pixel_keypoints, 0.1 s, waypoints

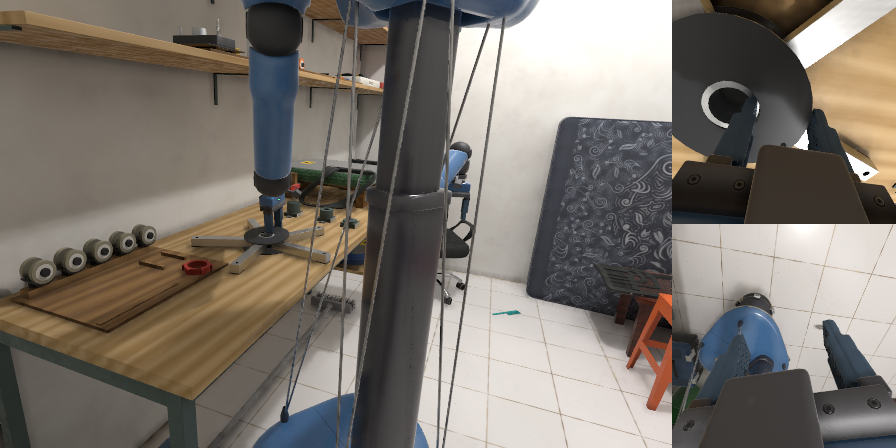R 409 -29 1415, -5 96 28, 100 6 -1, 76. L -220 11 1414, -2 93 37, 36 -34 87, 53. Base. Camera 483, 5 -96 -29

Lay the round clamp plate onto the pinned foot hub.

R618437500 L436454501444497504431509497 B500500500
